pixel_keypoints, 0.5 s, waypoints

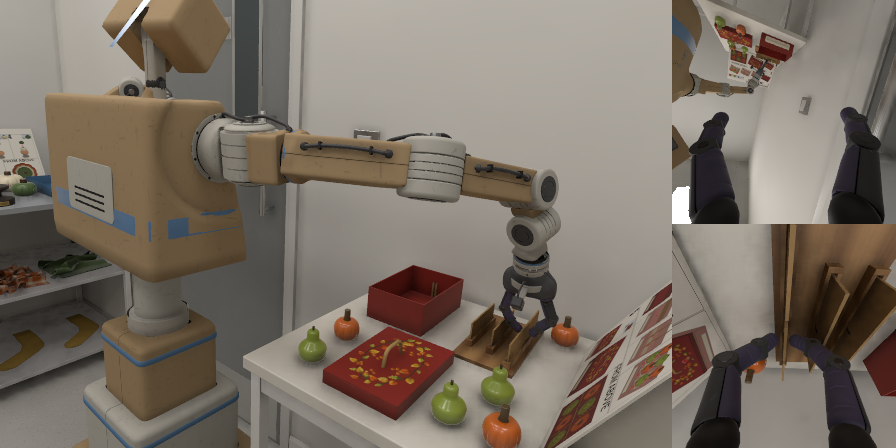R 374 205 874, 16 85 50, -79 -20 59, 11, tips 0 -14 146, 0 14 147. L -360 -271 1294, 82 48 -30, 32 4 95, 126, tips 0 75 146, 0 -74 147. Base. Camera 450, 5 -97 -25

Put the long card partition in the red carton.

R691585501693658505682654497t500508500i500491500 L347335500390369500361351500 B500500500
